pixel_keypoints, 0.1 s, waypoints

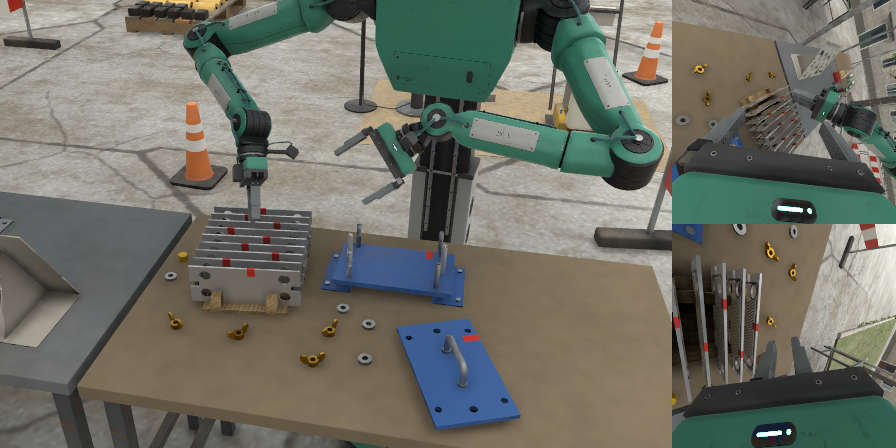R -182 -20 1512, 5 99 -13, 28 -14 -95, 22. L 38 -103 1428, -83 51 22, -49 -86 14, 110. Base. Camera 1879, 1 -85 -53

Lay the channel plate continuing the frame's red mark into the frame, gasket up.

R409417523410493540410496544 L560388521497403512535472541 B500499500
